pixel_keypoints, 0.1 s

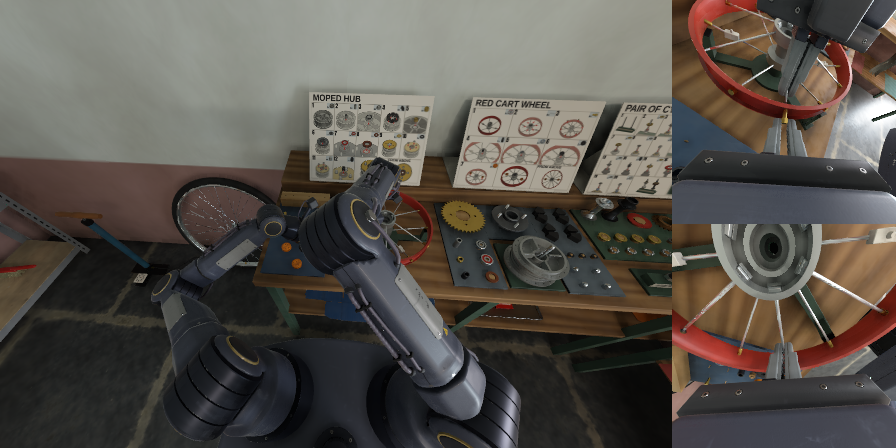R 59 29 735, -26 68 68, 42 72 -56, 2. L 3 58 732, 77 30 57, 36 54 -76, 8. Base. Head 5 52. Camera 679, 0 -61 -79

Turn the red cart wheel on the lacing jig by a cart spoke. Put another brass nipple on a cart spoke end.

R530470500516510496518515503 L469509501503528506501522496 B500500500
